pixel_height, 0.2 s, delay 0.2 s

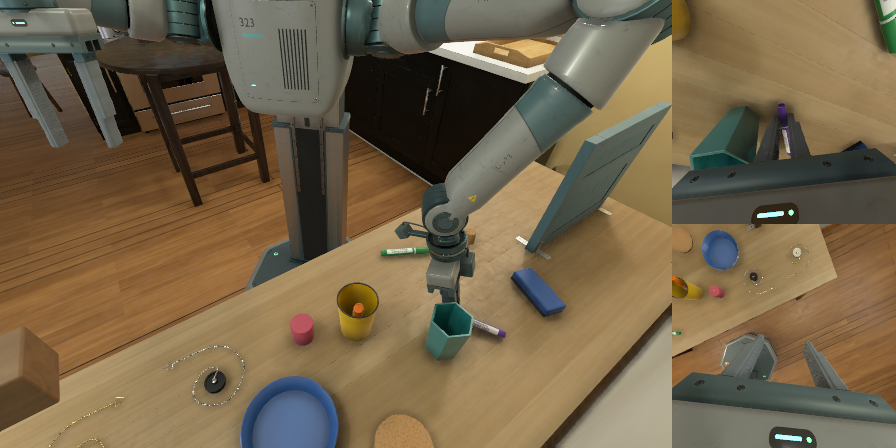R -386 239 461, -1 99 -14, -100 0 0, 75. L 243 598 385, 25 96 -13, 45 0 89, 14. Camera 622, 0 67 74, 100 0 0

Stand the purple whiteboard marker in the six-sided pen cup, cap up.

R084136383500500500500 L457289093505482534486
